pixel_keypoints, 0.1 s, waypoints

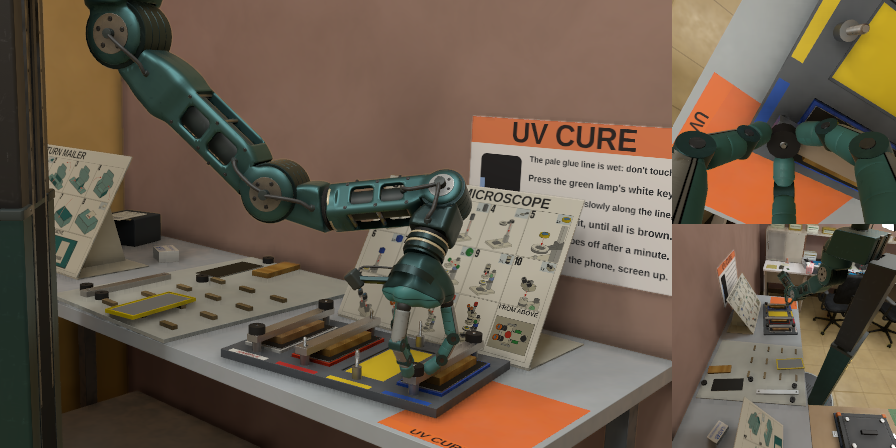R 113 199 1190, -2 98 18, 57 -13 81, 23, tips 0 -20 152, 17 10 152, -16 9 152. Base. Camera 467, 2 -98 -18

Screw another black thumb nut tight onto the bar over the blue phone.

R581583500570712498585698503t500497500i502501500m497501500 B500500500
